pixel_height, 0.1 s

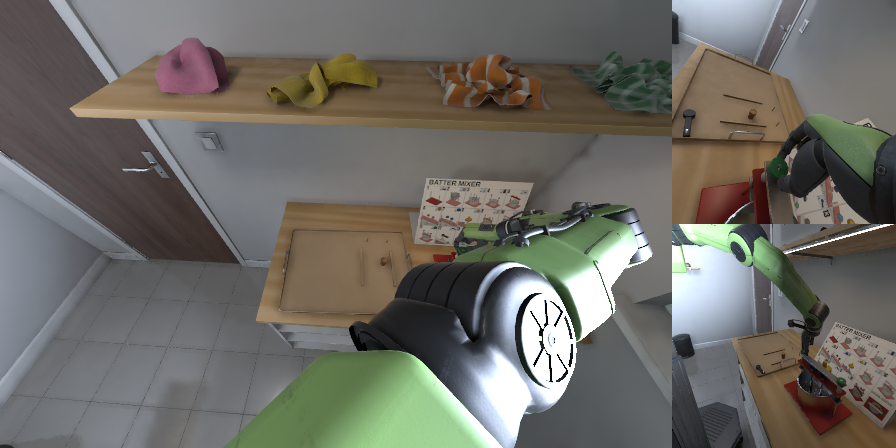R 450 681 409, 0 100 -1, -80 0 60, 9, tips 7 31 124, 21 64 125, 6 45 69, -10 41 61. Base. Head -41 53. Camera 875, 0 80 61, 100 0 0

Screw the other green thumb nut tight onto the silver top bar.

R463248194500500500491t512514496i496485495m500500499r500500500 B500500500 E500500
